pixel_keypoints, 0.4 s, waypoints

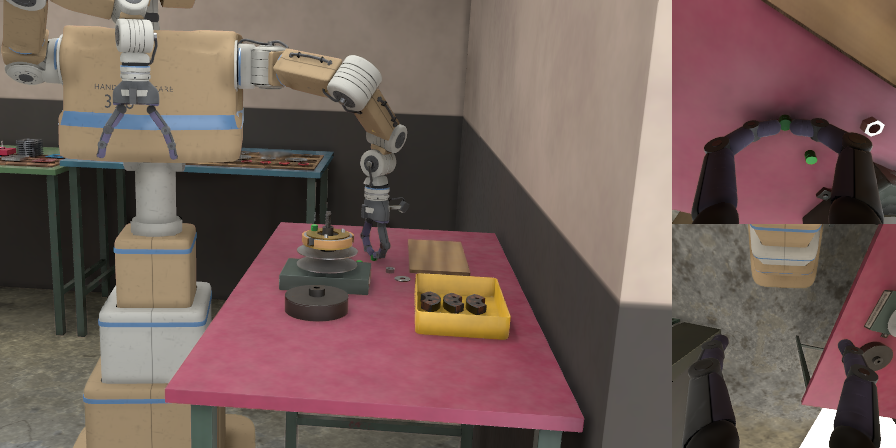R -414 -150 1565, -3 97 24, 100 1 10, 126, tips 0 -74 146, 0 74 147. L 92 82 1839, -4 97 23, 42 23 -88, 9, tips 0 14 130, 0 -11 131. Base. Camera 513, 3 -97 -23

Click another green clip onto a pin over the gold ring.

R301305500267390500338393500 L534442473534518475530515471t500493497i500511494 B500500500
